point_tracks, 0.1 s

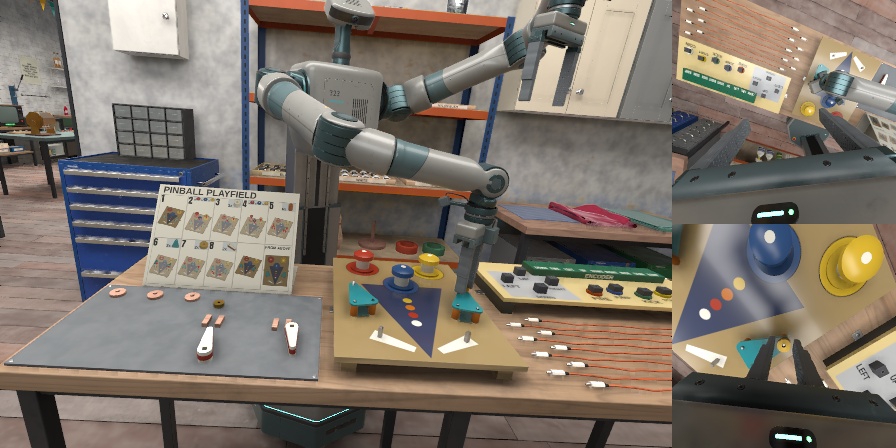R 313 150 814, -7 95 30, 69 -17 70, 33. L 488 -296 787, -7 95 30, -87 9 -48, 128. Base. Camera 452, 7 -95 -30
0: (473.3, 238.3, 0.778)
1: (458.7, 287.6, 0.795)
2: (468.0, 281.2, 0.833)
10: (555.8, 40.8, 0.751)
11: (523.0, 94.3, 0.751)
12: (559.0, 100.4, 0.823)
base: (0.000, 0.000, 0.000)

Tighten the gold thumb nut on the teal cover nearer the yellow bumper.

0: (473.0, 237.9, 0.778)
1: (458.7, 287.4, 0.795)
2: (467.5, 280.8, 0.833)
10: (555.8, 40.7, 0.750)
11: (523.0, 94.4, 0.751)
12: (559.0, 100.4, 0.823)
